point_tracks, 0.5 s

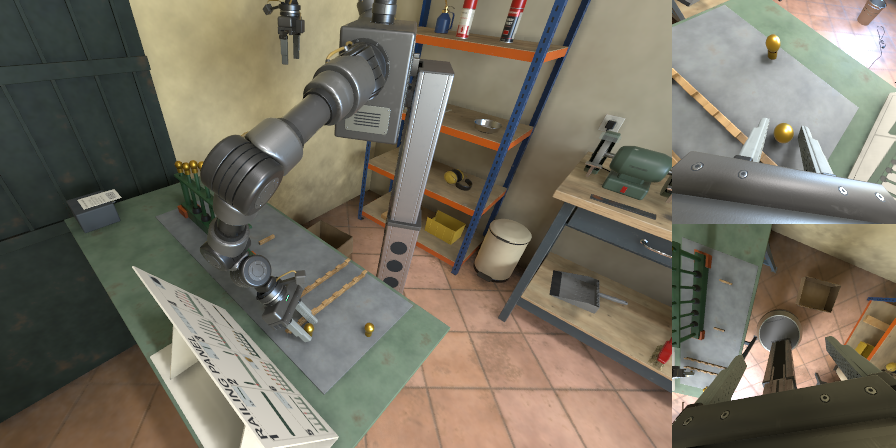R -155 -573 1097, -6 80 60, 21 -57 79, 110. L -67 257 786, 60 72 34, -24 57 -78, 42. Base. Camera 710, 6 -80 -60
0: (289.0, 15.2, 1.026)
1: (283.6, 59.8, 1.046)
2: (295.8, 53.8, 1.149)
10: (275.6, 295.7, 0.744)
11: (303.8, 337.8, 0.761)
12: (311.5, 317.1, 0.810)
base: (0.000, 0.000, 0.000)

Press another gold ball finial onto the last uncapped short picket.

10: (275.8, 295.4, 0.745)
11: (306.6, 330.4, 0.778)
12: (309.1, 323.7, 0.794)
